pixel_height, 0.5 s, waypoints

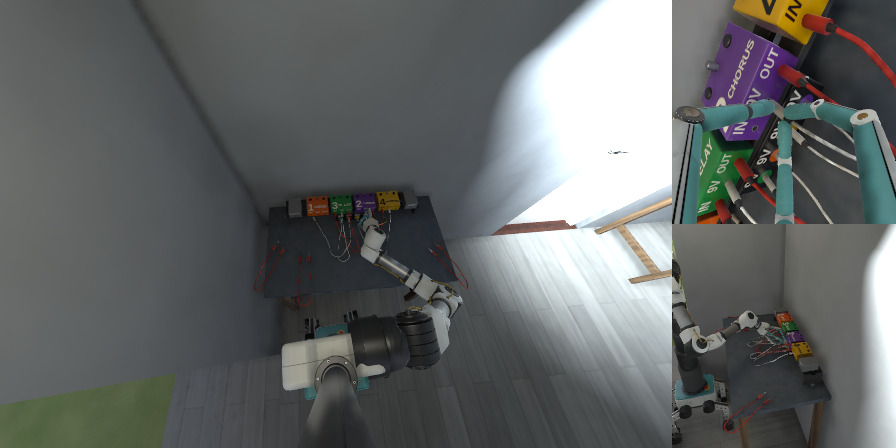R 168 1083 632, 0 65 76, 0 76 -65, 11, tips 0 -18 200, 6 3 197, -8 6 197. Base. Camera 1188, 0 88 47, 100 0 0

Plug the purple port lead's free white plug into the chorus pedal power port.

R366212109500500500489t500500500i490498496m509497497 B500500500
